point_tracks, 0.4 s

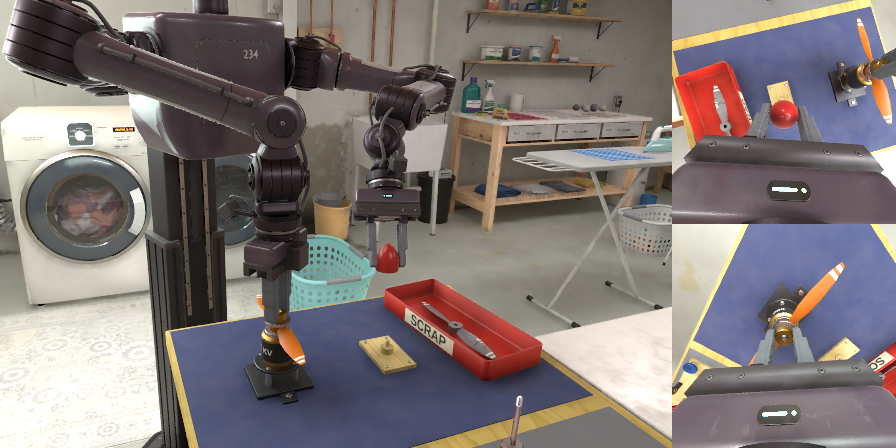R -90 130 818, -3 95 31, 40 -28 87, 25. L 88 61 917, 0 97 -22, -100 -1 -6, 38. Camera 1366, 3 -95 -31
0: (276.1, 234.3, 0.781)
1: (268.7, 314.8, 0.799)
2: (283.2, 302.6, 0.838)
10: (384.7, 191.3, 0.944)
11: (369.6, 258.8, 0.915)
12: (403.4, 259.0, 0.919)

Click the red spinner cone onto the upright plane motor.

0: (277.4, 235.0, 0.780)
1: (270.9, 310.1, 0.814)
2: (283.8, 308.6, 0.820)
10: (384.9, 191.4, 0.944)
11: (372.6, 258.9, 0.916)
12: (400.8, 259.1, 0.919)
